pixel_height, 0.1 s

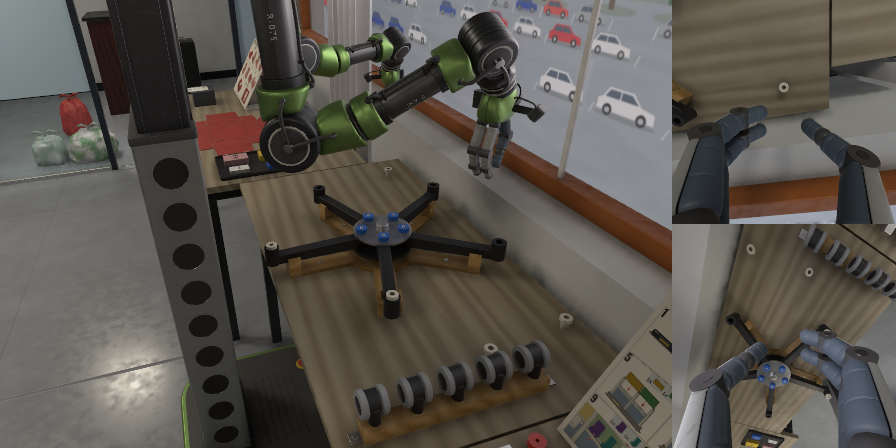R 275 379 858, 0 100 0, -66 0 -75, 36, tips 0 -27 146, 12 26 147, -12 26 146. L 159 507 1600, 0 100 0, -5 0 100, 37, tips 0 28 145, 12 -26 146, -12 -27 146. Base. Camera 740, -2 50 86, 100 3 0

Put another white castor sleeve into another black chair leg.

R489164359500500500500t500500500i500500500m500500500 L388111232500500500501t500500500i500501500m500500500
